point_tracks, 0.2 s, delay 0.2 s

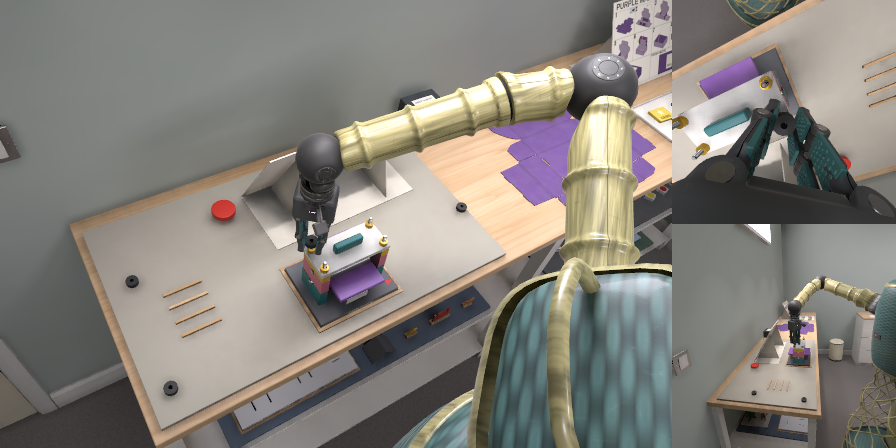R -50 30 1125, -10 62 78, -98 -18 2, 23. Base. Camera 1097, 10 -62 -78
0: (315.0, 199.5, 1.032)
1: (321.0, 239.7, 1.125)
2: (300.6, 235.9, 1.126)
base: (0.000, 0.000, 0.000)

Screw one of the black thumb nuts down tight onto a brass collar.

0: (315.5, 198.8, 1.040)
1: (319.3, 238.3, 1.133)
2: (303.2, 235.3, 1.134)
